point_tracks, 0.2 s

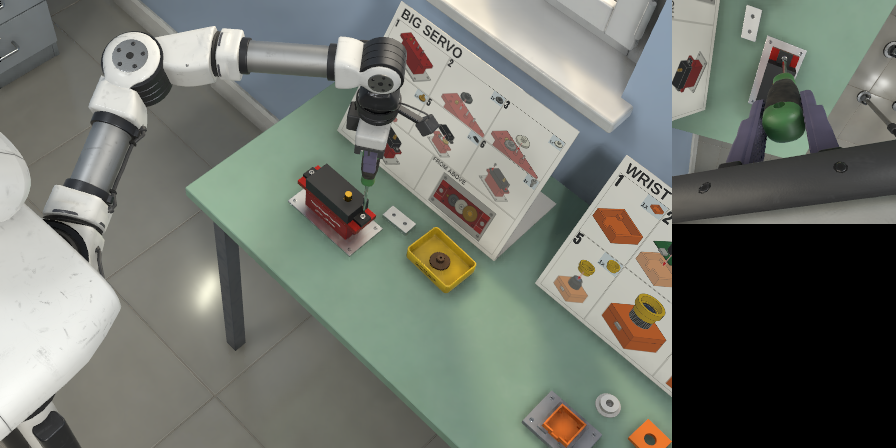R 60 -112 1544, -4 53 85, -22 82 -52, 31. Camera 1494, 5 -54 -84
0: (376.5, 109.6, 1.442)
1: (374.0, 143.4, 1.557)
2: (368.0, 167.6, 1.530)

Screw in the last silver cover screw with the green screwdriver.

0: (376.9, 108.3, 1.443)
1: (367.3, 144.5, 1.555)
2: (375.3, 164.0, 1.534)
